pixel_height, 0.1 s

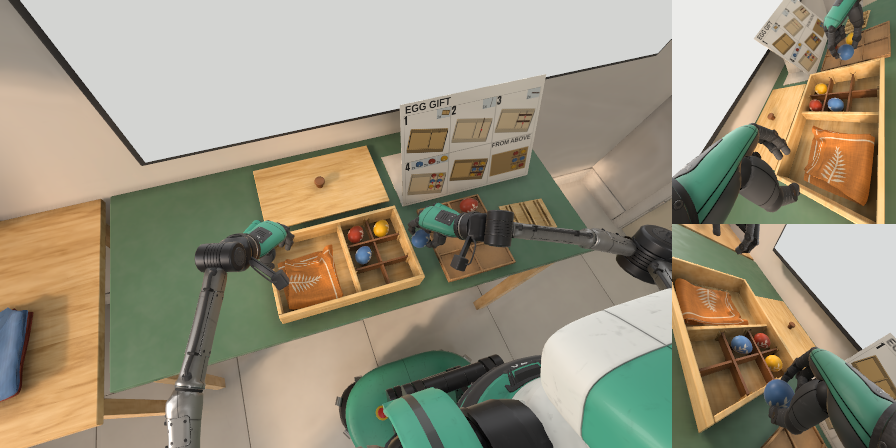R 222 795 374, -8 100 6, -77 -10 64, 22, tips 15 20 124, 15 70 125, 7 45 63, -10 43 56, -22 42 51. L -125 737 301, 0 100 0, -46 -1 -89, 42, tips 15 -18 124, 24 -75 125, 7 -75 125, -10 -40 66, -21 -39 60. Base. Camera 909, 1 89 46, 100 -1 0

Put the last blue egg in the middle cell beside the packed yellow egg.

R401236113502485502485t501515497i502486497m500500500r500500500l500500500 L277254172500500500501t500500500r500500500l500500500 B500500500
